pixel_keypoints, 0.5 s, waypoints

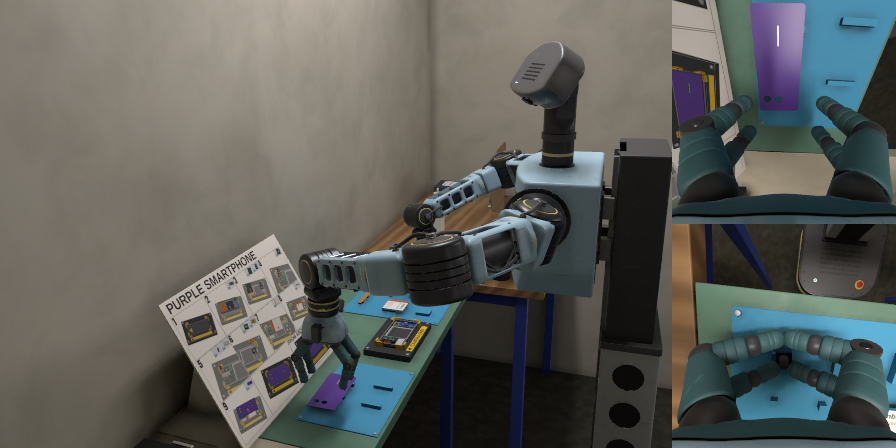R 294 183 1769, 32 93 19, -29 29 -91, 0, tips 19 -7 108, 19 7 108, -19 11 110, -19 -12 110. L -18 291 1245, 4 96 29, 93 7 -35, 63, tips 19 40 131, 19 -40 131, -19 -40 131, -19 40 131. Base. Camera 1512, -4 -96 -29

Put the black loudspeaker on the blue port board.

R589534480602591484603596483t500503498i500495497m500492495r500508495 L487639500512728499469717501t500499500i500500500m500500500r500500500 B500500500
